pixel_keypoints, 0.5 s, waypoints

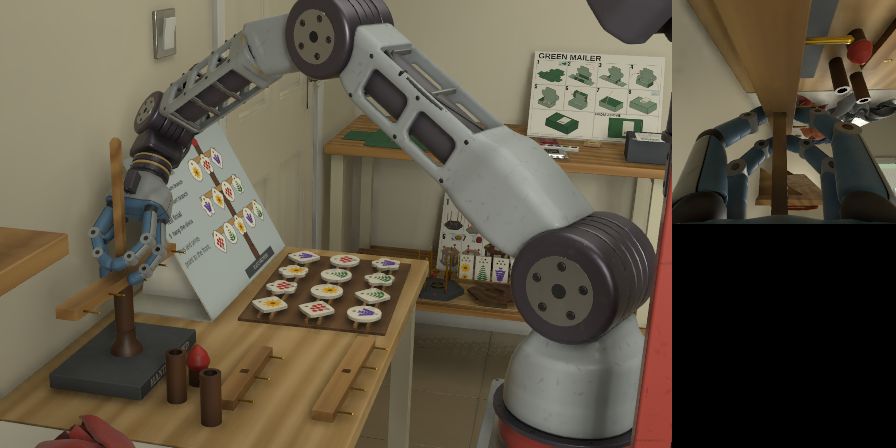R -310 64 1287, -19 88 -44, 97 10 -23, 24, tips 18 -24 146, 18 17 146, -18 5 142, -18 -6 142. Base. Camera 614, 2 -95 -30

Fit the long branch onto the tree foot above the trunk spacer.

R307459501268564502299570501t500497500i500503500m500503500r500497500
